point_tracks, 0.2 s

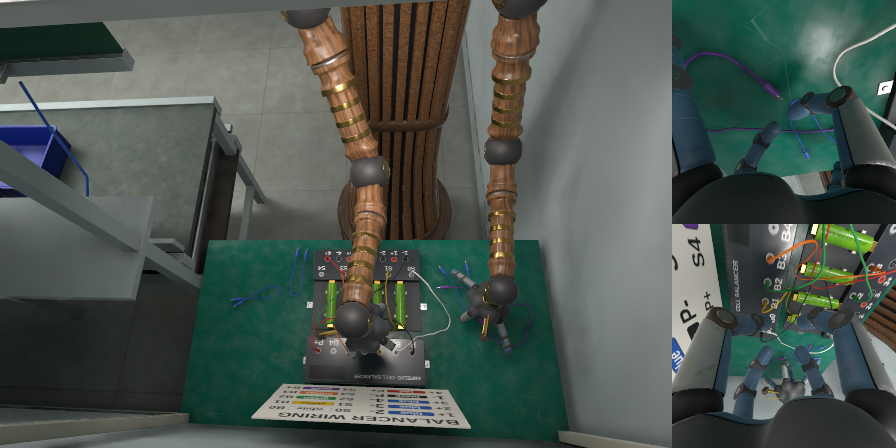R 97 304 1173, 22 32 92, 55 -82 16, 56, tips 0 -37 178, 38 0 179, 0 38 179, -38 0 179. L 473 288 1368, 10 39 91, -88 46 -10, 21, tips 0 20 163, 146 0 158, 0 -21 162, -146 0 157. Base. Camera 1466, -10 -39 -92
0: (362.9, 326.4, 1.063)
1: (362.1, 341.8, 1.167)
2: (376.5, 318.9, 1.179)
3: (0.000, -0.037, 0.178)
4: (0.038, 0.000, 0.179)
5: (0.000, 0.038, 0.179)
6: (-0.038, 0.000, 0.179)
10: (486.7, 302.1, 1.258)
11: (472.8, 313.0, 1.366)
12: (483.3, 307.0, 1.370)
13: (0.000, 0.020, 0.163)
14: (0.146, 0.000, 0.158)
15: (0.000, -0.021, 0.162)
16: (-0.146, 0.000, 0.157)
base: (0.000, 0.000, 0.000)

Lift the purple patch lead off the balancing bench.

0: (362.8, 326.2, 1.063)
1: (362.0, 341.7, 1.167)
2: (376.5, 318.8, 1.179)
3: (0.000, -0.037, 0.179)
10: (486.6, 302.4, 1.260)
11: (472.8, 313.3, 1.368)
12: (483.3, 307.2, 1.372)
14: (0.146, 0.000, 0.157)
15: (0.000, -0.021, 0.163)
16: (-0.147, 0.000, 0.157)
